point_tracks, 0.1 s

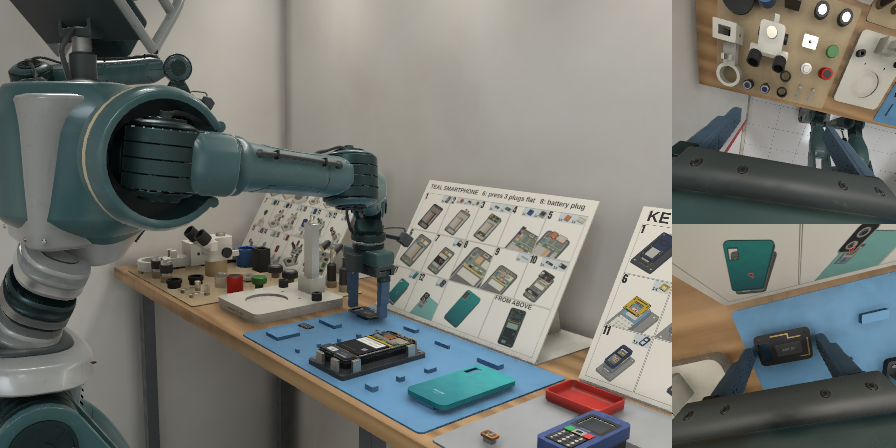R 63 167 1364, -1 99 16, 59 14 -80, 83. L -358 -144 1549, -1 99 17, 60 14 -79, 110. Base. Camera 415, 1 -99 -17
0: (367.2, 247.2, 1.344)
1: (350.9, 299.5, 1.405)
2: (382.6, 311.4, 1.323)
10: (177.7, 107.2, 1.528)
11: (191.6, 162.1, 1.497)
12: (168.0, 158.4, 1.600)
base: (0.000, 0.000, 0.000)

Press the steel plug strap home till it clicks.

0: (367.3, 247.0, 1.344)
1: (350.9, 299.4, 1.405)
2: (382.6, 311.3, 1.323)
10: (177.7, 107.2, 1.528)
11: (191.7, 162.1, 1.497)
12: (168.0, 158.4, 1.600)
